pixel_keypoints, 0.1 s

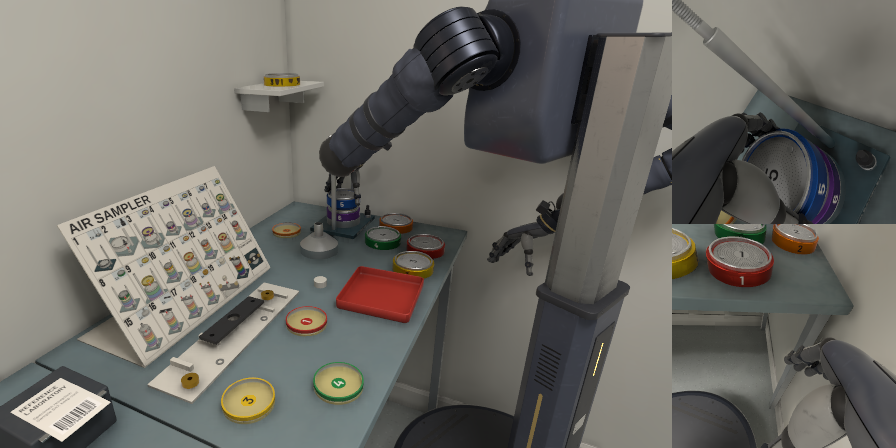R 480 112 1210, -25 96 11, -59 -24 77, 96, tips 15 -12 123, 21 106 124, 4 106 125, -13 107 122, -28 104 102. L 38 -85 1395, 3 93 36, 57 28 -77, 96, tips 15 3 125, 21 -111 120, 4 -114 120, -13 -111 119, -28 -107 101. Camera 572, -1 -92 -40

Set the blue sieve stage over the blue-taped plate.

R684497500t500500500i500500500m500500500r500500500 L510409504521469507502458500t498469501i499515504m500510502r502509503l500499499
